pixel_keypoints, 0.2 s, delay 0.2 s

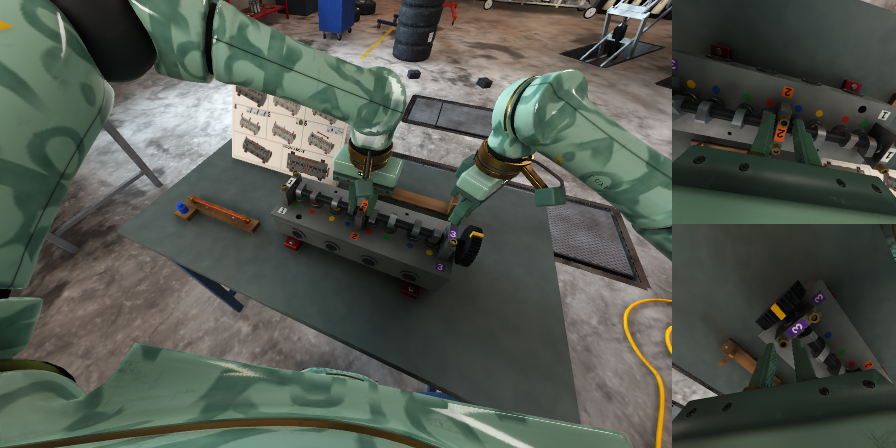R 250 -19 449, -1 59 81, -79 49 -36, 23. L 54 -37 470, 0 60 80, -92 -32 23, 26. Base. Camera 531, 0 -59 -80

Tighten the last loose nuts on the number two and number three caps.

L531406509519473502529477515 B500500500
